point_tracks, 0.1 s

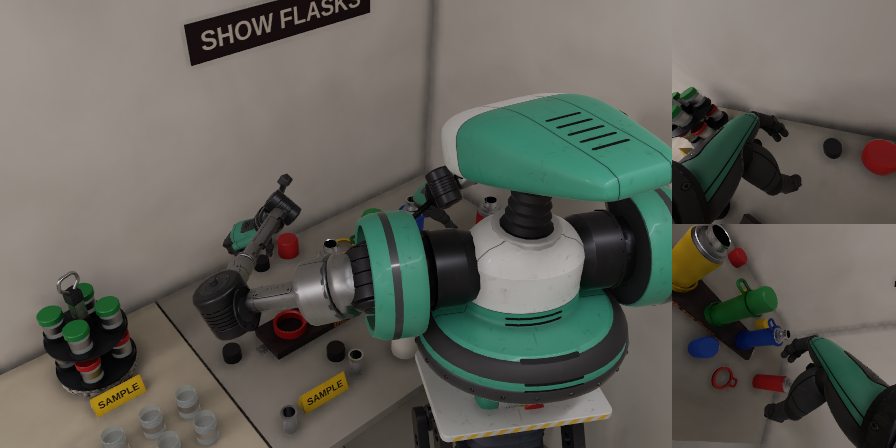R 228 -8 1413, 47 53 71, -49 -51 71, 77, tips 15 1 124, 24 92 125, 7 92 125, -10 40 66, -22 39 59. L -200 65 1576, 8 61 78, 99 7 -15, 62, tips 15 -8 124, 24 -85 125, 7 -85 125, -10 -40 66, -22 -39 59. Base. Camera 1116, -3 -80 -60
0: (419.2, 188.1, 1.328)
1: (453.9, 231.1, 1.378)
2: (427.0, 208.6, 1.447)
3: (0.015, 0.001, 0.124)
4: (0.024, 0.092, 0.125)
5: (0.007, 0.092, 0.125)
6: (-0.010, 0.040, 0.066)
7: (-0.022, 0.039, 0.059)
10: (242.9, 219.2, 1.481)
11: (268.6, 251.3, 1.569)
12: (235.9, 248.6, 1.582)
13: (0.015, -0.008, 0.124)
14: (0.024, -0.085, 0.125)
15: (0.007, -0.085, 0.125)
16: (-0.010, -0.040, 0.066)
17: (-0.022, -0.039, 0.059)
base: (0.000, 0.000, 0.000)

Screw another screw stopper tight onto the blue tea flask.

0: (419.2, 187.8, 1.329)
1: (453.8, 230.8, 1.380)
2: (427.0, 208.4, 1.448)
5: (0.007, 0.093, 0.125)
7: (-0.021, 0.039, 0.059)
10: (243.1, 219.1, 1.483)
11: (268.7, 251.1, 1.571)
12: (236.0, 248.4, 1.583)
17: (-0.021, -0.039, 0.059)
base: (-0.001, 0.001, -0.014)
